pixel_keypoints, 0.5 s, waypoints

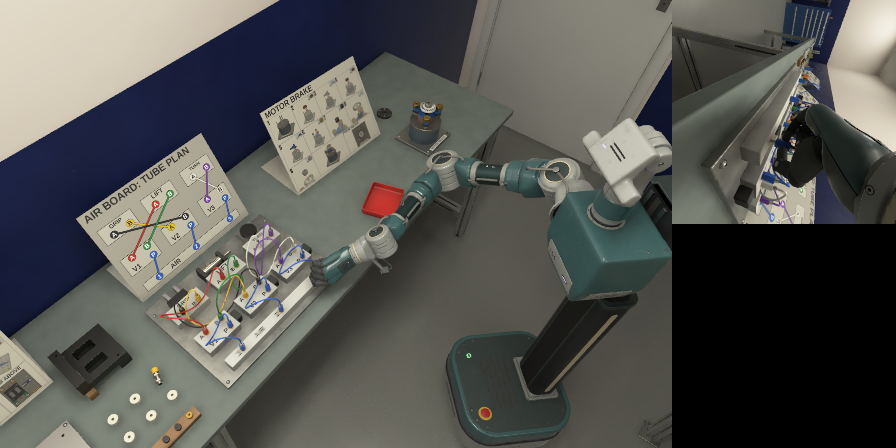R -68 133 1442, -78 1 63, -45 70 -56, 2, tips 18 34 107, 19 56 108, 6 45 63, -10 44 55, -22 42 50. Base. Camera 2100, 0 -62 -79

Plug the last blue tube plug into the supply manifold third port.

R508573503477568501475572504t501512494i503489494m500499501r500500500l501500501 B500500500
